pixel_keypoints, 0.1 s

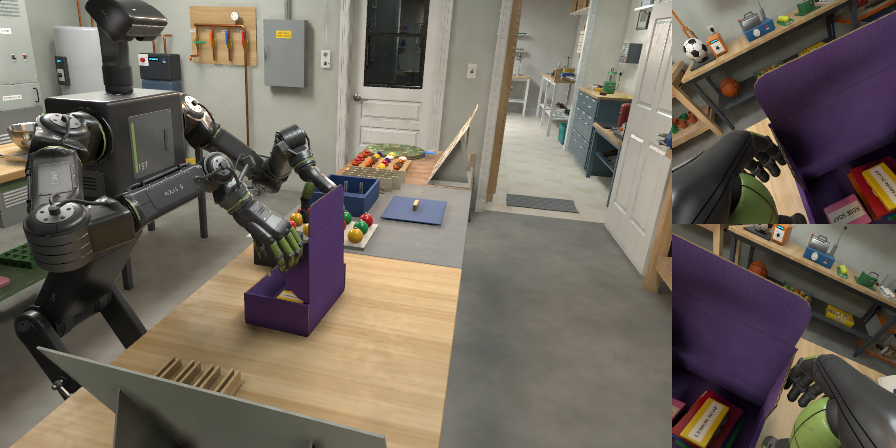R -124 69 1069, 5 82 57, 94 16 -31, 51, tips 14 15 124, 21 85 122, 4 78 125, -12 78 121, -28 78 110. L -45 -9 1286, -11 99 10, -95 -14 28, 54, tips 14 -14 125, 20 -87 124, 4 -79 125, -13 -79 122, -27 -82 110. Base. Camera 617, 3 -94 -34

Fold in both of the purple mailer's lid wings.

R430479486420546488455556485t501492500i502508501m500508500r500509500l500510499 L490422505470488507500495504t500501500i501498500m500499500r500499500l500499500 B500500500
